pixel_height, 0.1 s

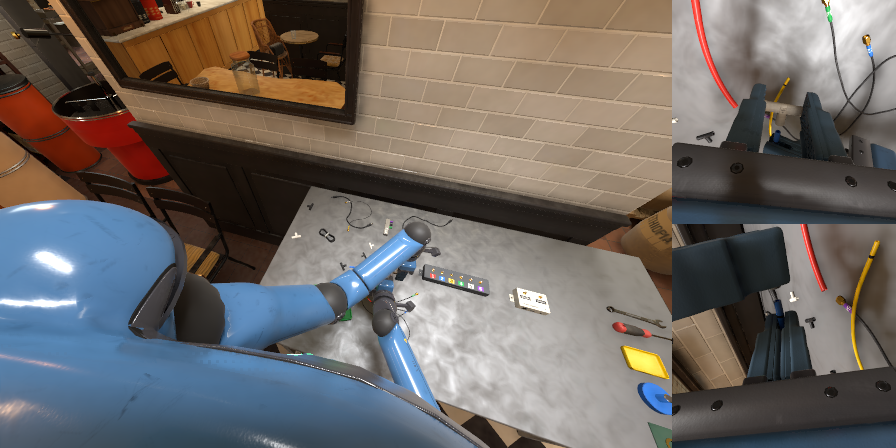R 171 768 353, 14 41 90, -6 91 -41, 5. L 232 762 346, -2 100 -8, -16 -8 -98, 35. Base. Camera 855, 0 80 60, 100 0 0

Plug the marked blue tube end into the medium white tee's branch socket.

R383271086500500500495 L399271093500500500490 B500500500
